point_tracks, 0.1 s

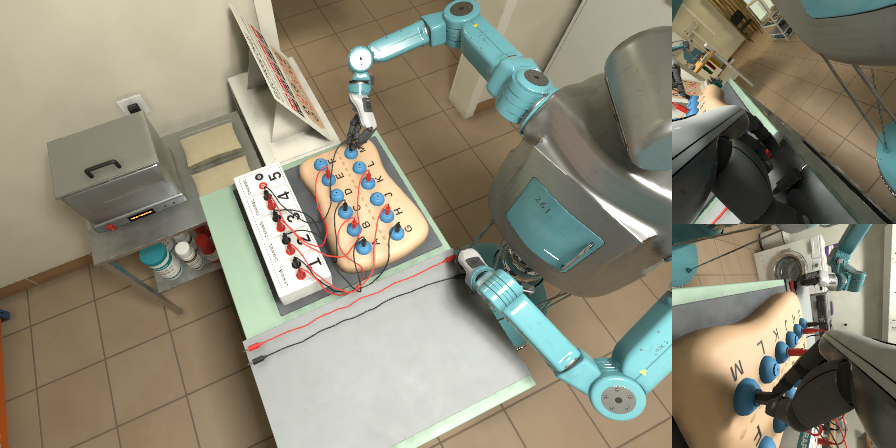R 47 -231 1169, -43 68 59, 56 72 -42, 0, tips 15 37 124, 16 57 126, 7 45 63. L 337 131 1064, 3 45 89, 23 87 -44, 29, tips 16 -16 109, 16 -75 108, 6 -43 74. Base. Camera 1896, -3 -45 -89
0: (371.6, 107.3, 1.098)
1: (349.4, 140.5, 1.173)
2: (353.3, 144.9, 1.164)
3: (0.015, 0.037, 0.124)
4: (0.016, 0.057, 0.126)
5: (0.007, 0.045, 0.063)
10: (476.2, 256.0, 0.957)
11: (466.9, 281.7, 1.054)
12: (460.1, 264.6, 1.075)
13: (0.016, -0.016, 0.109)
14: (0.016, -0.075, 0.108)
15: (0.006, -0.043, 0.074)
base: (0.000, 0.000, 0.000)

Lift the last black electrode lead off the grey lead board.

0: (370.8, 109.2, 1.107)
1: (348.8, 142.0, 1.182)
2: (352.8, 146.5, 1.173)
3: (0.021, 0.067, 0.109)
4: (0.023, 0.026, 0.110)
5: (0.007, 0.044, 0.063)
10: (474.8, 258.0, 0.968)
11: (464.9, 280.9, 1.067)
12: (459.9, 268.3, 1.083)
13: (0.017, -0.025, 0.107)
14: (0.017, -0.070, 0.108)
15: (0.006, -0.043, 0.075)
